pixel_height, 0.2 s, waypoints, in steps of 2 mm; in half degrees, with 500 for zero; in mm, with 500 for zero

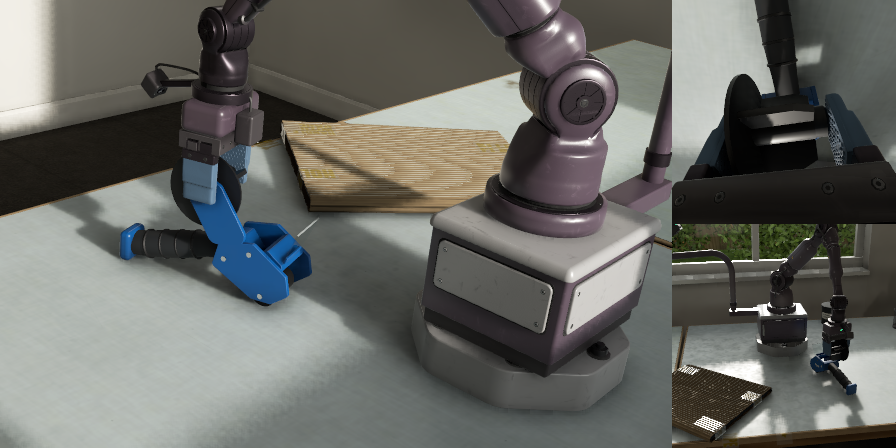R -92 474 1153, 0 100 0, 38 0 92, 69. Camera 1346, 4 41 91, 99 -10 0

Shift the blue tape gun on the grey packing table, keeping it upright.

R215179436500500500525
